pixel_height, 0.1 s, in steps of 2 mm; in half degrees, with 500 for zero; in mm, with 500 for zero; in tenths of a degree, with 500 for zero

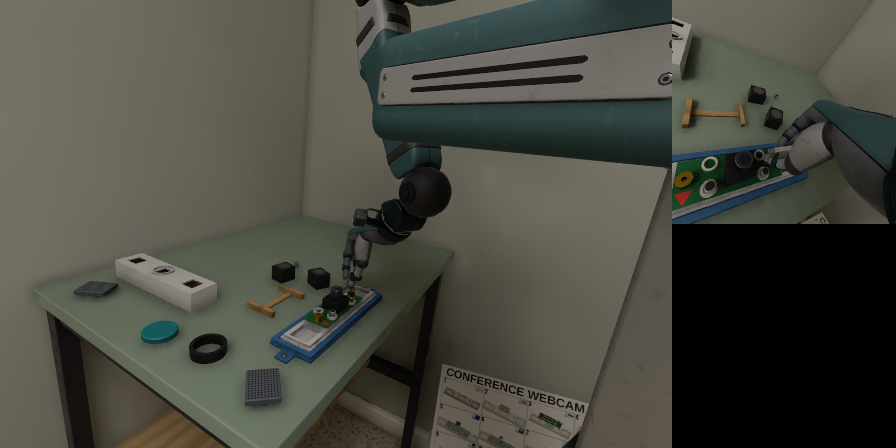R 47 268 606, -22 97 0, -28 -6 96, 8, tips 15 30 125, 15 62 125, 6 44 75. Base. Camera 1133, 2 26 96, 100 -8 0

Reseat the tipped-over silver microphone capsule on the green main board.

R347278430502498500501t500500500i500501500m500500500 B500500500
